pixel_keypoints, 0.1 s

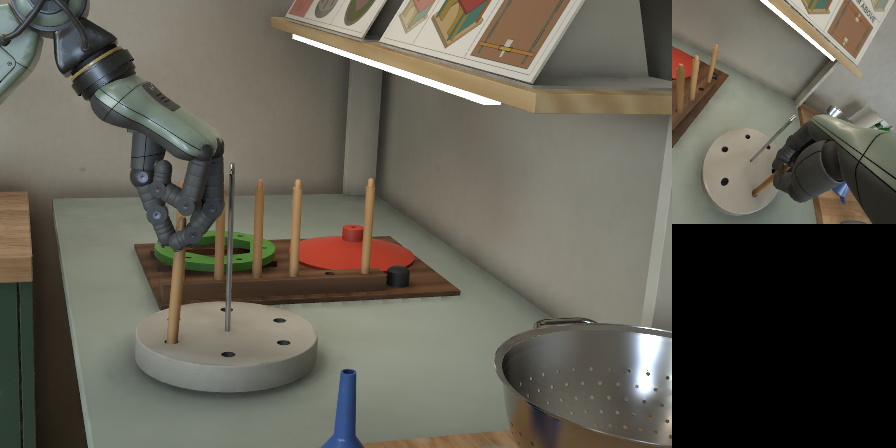R -166 8 1055, -6 97 25, 100 8 -6, 0, tips 20 48 148, 31 68 151, 8 61 149, -13 51 69. Base. Camera 436, 5 -97 -25

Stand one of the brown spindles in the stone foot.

R336350497325520497344522497t501504499i499496498m500500499r500500501
